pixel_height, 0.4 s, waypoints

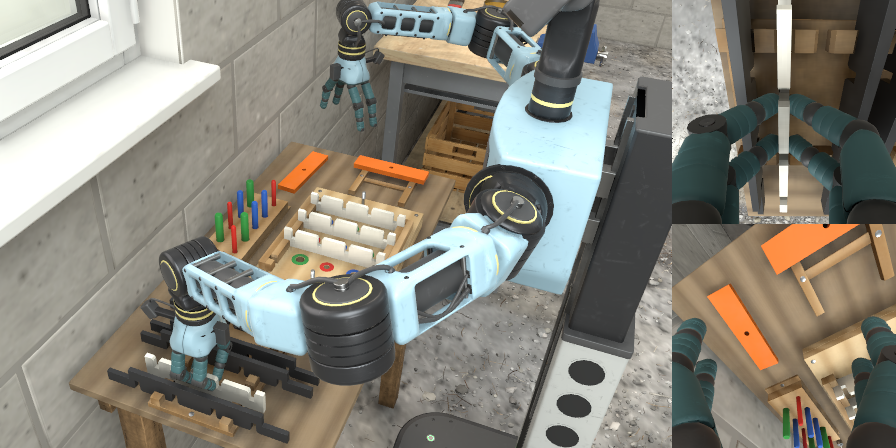R 58 696 1382, 0 100 0, 63 0 -78, 112, tips 19 -66 131, 19 66 131, -19 66 131, -19 -66 131. L -170 819 709, 0 100 0, 36 0 93, 2, tips 18 9 131, 19 -9 131, -19 -9 131, -19 9 130. Base. Camera 836, 3 59 81, 100 -4 0

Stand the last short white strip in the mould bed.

R347111141500500500500t500500500i500500500m500500500r500500500 L208336088500500500498t500486493i500523487m500522488r500481490 B500500500
